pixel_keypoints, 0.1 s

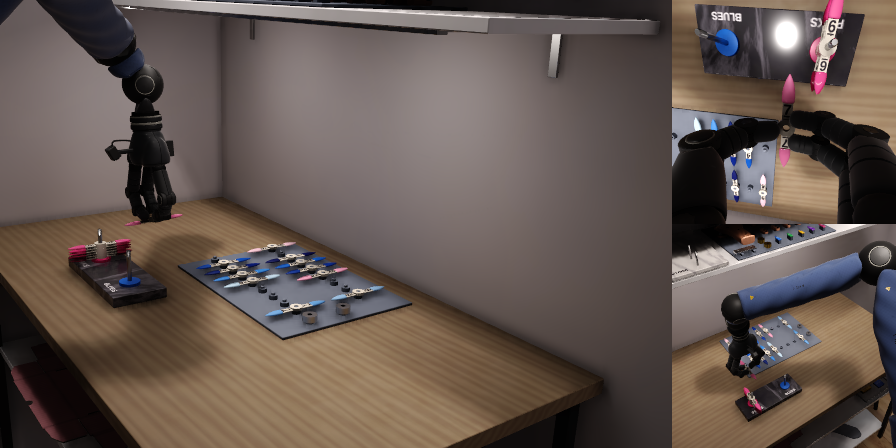R -358 -9 1483, 3 97 22, -61 -16 78, 9, tips 0 -16 158, 15 15 160, -15 15 160. Base. Camera 534, 3 -96 -29

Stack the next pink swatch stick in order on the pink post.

R287400492294492494290489489t500505497i500496498m500496498 B500500500
